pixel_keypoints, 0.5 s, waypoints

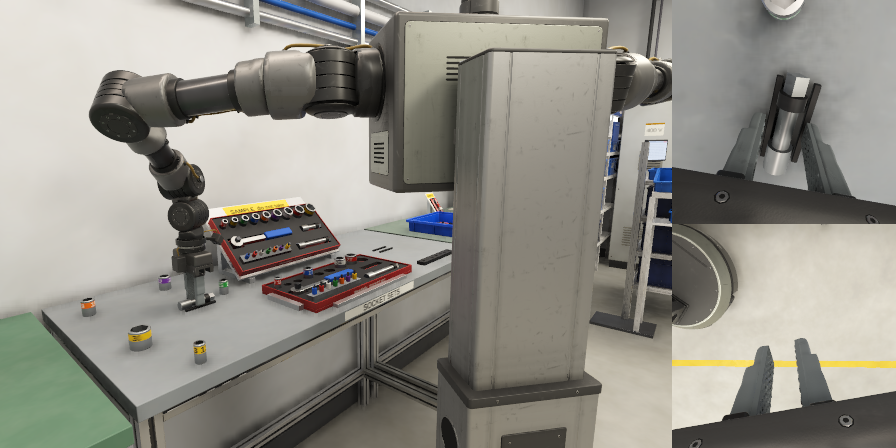R 613 -34 1169, 2 98 18, 49 -17 86, 21. L -346 182 993, 1 98 19, 73 12 -67, 34. Base. Camera 1255, -2 -98 -18

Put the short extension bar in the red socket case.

R712419500708483500709480500 L356538499362610510357606491 B501500500
